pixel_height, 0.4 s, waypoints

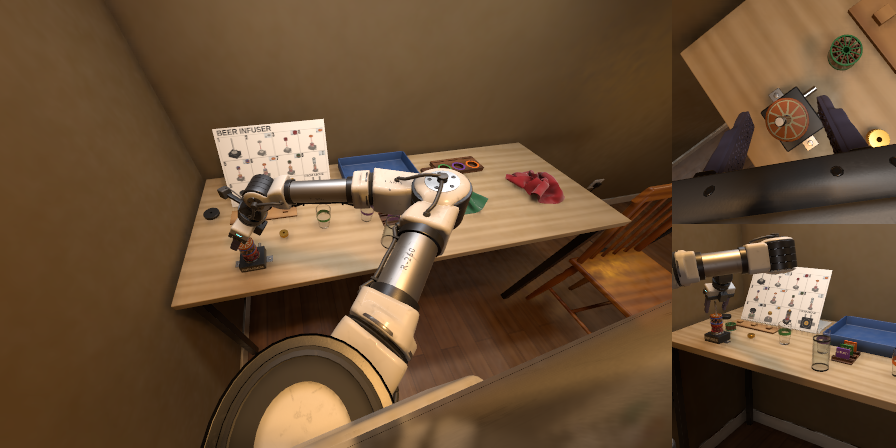R -279 522 406, -51 85 12, 22 0 98, 65. Camera 660, 0 75 66, 100 0 0

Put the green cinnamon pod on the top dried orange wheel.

R232216183500500500509
